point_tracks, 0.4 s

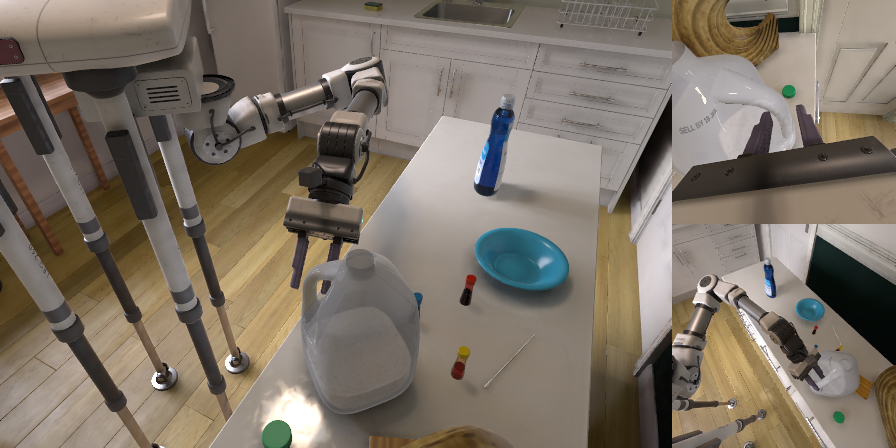R -36 86 620, -20 95 -24, -98 -17 12, 34. Camera 623, -1 -77 -63
0: (326.7, 204.8, 0.649)
1: (328.1, 285.8, 0.617)
2: (292.1, 278.8, 0.623)

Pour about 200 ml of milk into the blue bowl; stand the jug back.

0: (324.1, 215.7, 0.644)
1: (325.9, 298.0, 0.613)
2: (289.6, 290.9, 0.619)
